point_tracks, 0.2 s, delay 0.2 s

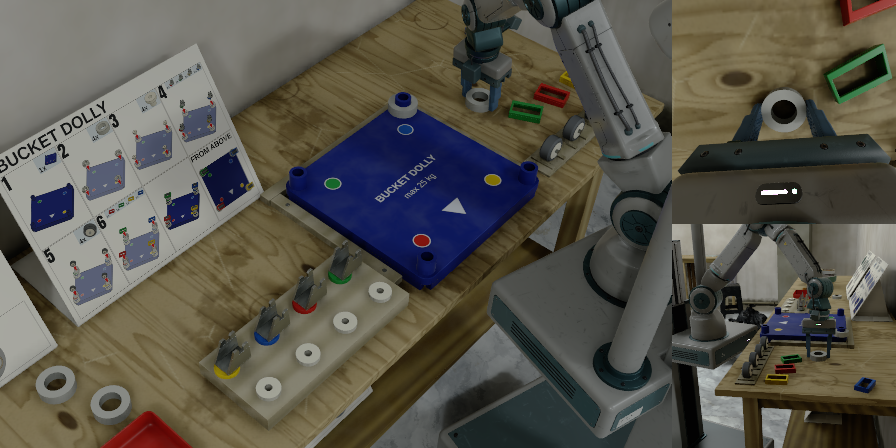R 295 -259 1894, 8 61 79, 73 50 -46, 56. Base. Camera 1200, 1 -69 -72
0: (481.6, 51.7, 1.799)
1: (464.2, 88.2, 1.911)
2: (494.3, 104.3, 1.876)
base: (0.000, 0.000, 0.000)

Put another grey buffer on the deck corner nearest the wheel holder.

0: (489.3, 35.7, 1.741)
1: (474.9, 75.8, 1.850)
2: (499.1, 90.2, 1.819)
